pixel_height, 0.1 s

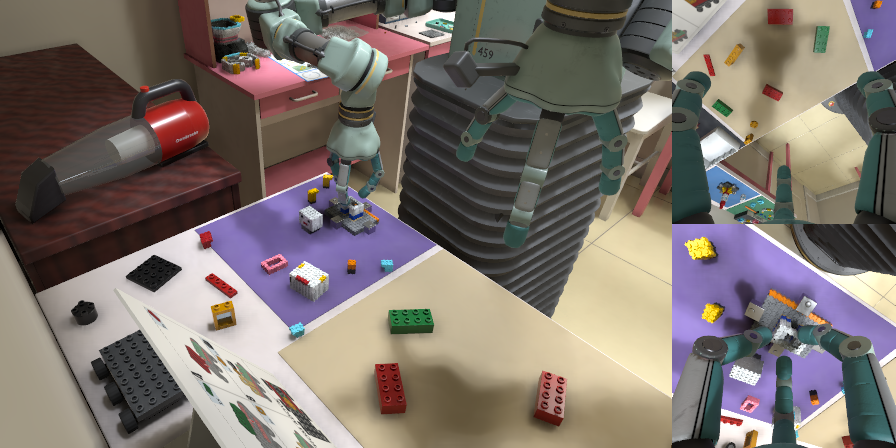R 38 518 774, -2 100 2, 64 3 -77, 31, tips 0 -22 147, 21 12 147, -20 12 147. L 194 256 401, 0 100 0, -57 0 82, 142, tips 0 82 147, 71 -41 147, -71 -41 147. Base. Camera 577, 1 61 79, 100 -2 0

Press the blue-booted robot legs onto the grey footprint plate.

R349192058498500498491t500501500i497499499m503498499 L528184321500500500500 B500500500
